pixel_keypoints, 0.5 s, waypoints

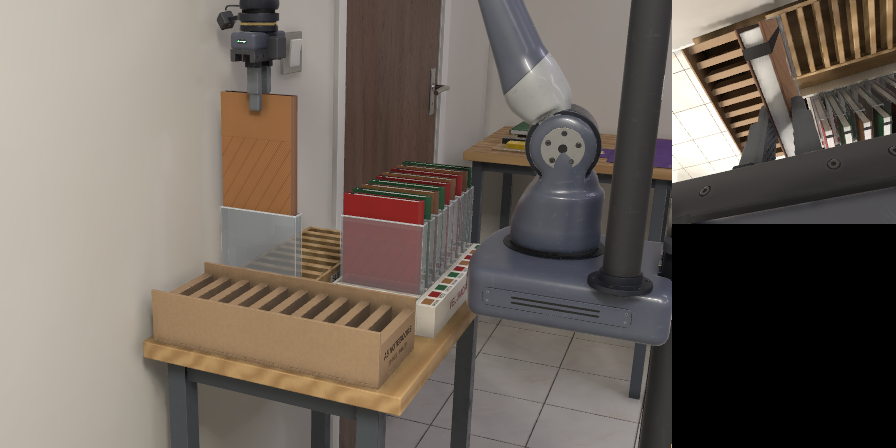R -133 -210 1436, -2 96 28, 41 -24 88, 17. Base. Camera 564, 2 -96 -28

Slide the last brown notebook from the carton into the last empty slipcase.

R423309522420413524428408520 B500500500
